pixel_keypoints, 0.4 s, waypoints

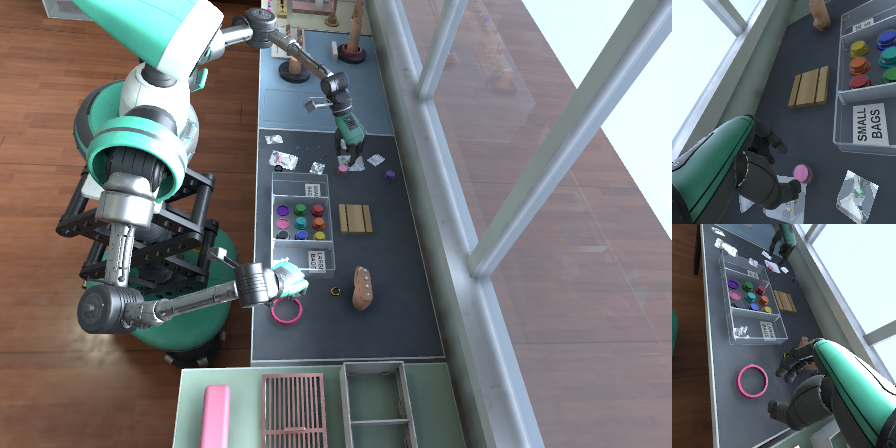R -124 154 1027, -15 61 78, 58 -58 57, 30, tips 16 24 124, 23 69 125, 6 70 125, -10 40 66, -21 39 60. L 26 -200 1442, -14 62 77, -65 -65 40, 24, tips 15 -19 124, 15 -73 125, 7 -43 74, -10 -40 66, -21 -40 59. Base. Camera 1827, 14 -61 -78

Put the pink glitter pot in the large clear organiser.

R445560500433618498450592502t500499500i500501500m500500500r500500500l501500500 L514355505503393507513408504t500500500m500500500r500500499l500500500 B500500500
